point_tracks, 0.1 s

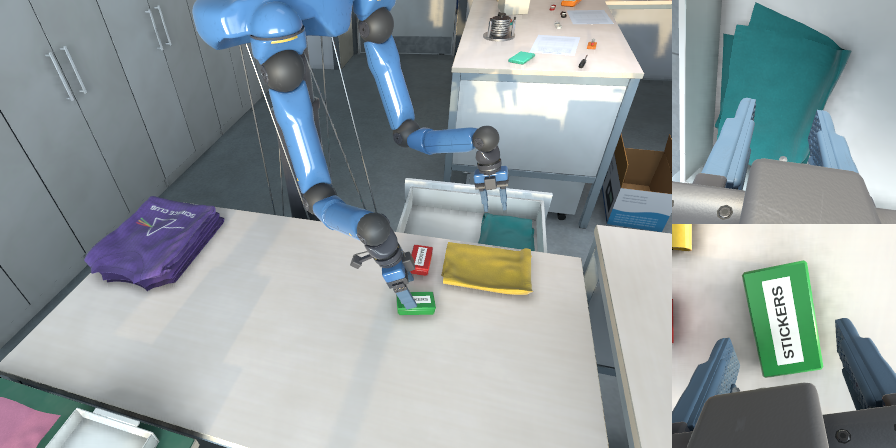R 184 169 1115, 45 70 55, -5 63 -77, 77. L 500 -57 1382, 28 86 42, -90 7 44, 44. Base. Camera 1713, -8 -77 -63
0: (389.8, 258.3, 1.048)
1: (406.2, 275.6, 1.152)
2: (409.3, 304.5, 1.077)
10: (489.3, 169.9, 1.331)
11: (483.6, 205.7, 1.396)
12: (505.0, 203.9, 1.368)
base: (0.000, 0.000, 0.000)

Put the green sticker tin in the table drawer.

0: (391.4, 260.4, 1.053)
1: (407.8, 277.6, 1.156)
2: (410.5, 306.5, 1.081)
10: (480.9, 168.5, 1.316)
11: (472.7, 205.3, 1.379)
12: (496.0, 204.1, 1.351)
